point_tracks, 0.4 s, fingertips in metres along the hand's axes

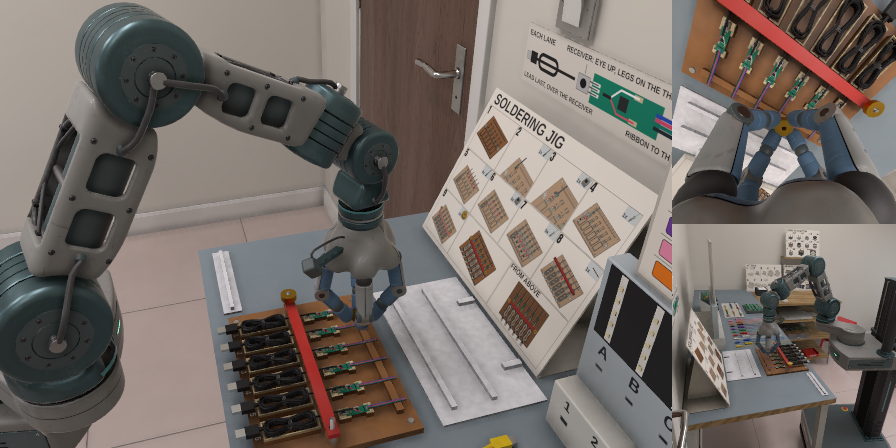R 36 127 889, 2 84 54, -7 -54 84, 18, tips 0 -19 156, 19 0 157, 0 18 157, -18 0 157. Base. Camera 1459, -2 -85 -53
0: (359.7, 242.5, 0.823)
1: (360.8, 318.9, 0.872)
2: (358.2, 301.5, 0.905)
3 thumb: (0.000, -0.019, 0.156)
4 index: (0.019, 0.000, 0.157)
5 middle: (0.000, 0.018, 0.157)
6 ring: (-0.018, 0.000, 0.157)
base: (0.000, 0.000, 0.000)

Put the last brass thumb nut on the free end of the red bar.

0: (342.9, 294.2, 0.731)
1: (346.0, 372.1, 0.786)
2: (341.3, 359.4, 0.805)
3 thumb: (0.000, -0.006, 0.150)
4 index: (-0.002, 0.000, 0.144)
5 middle: (0.000, -0.006, 0.144)
6 ring: (0.004, 0.000, 0.145)
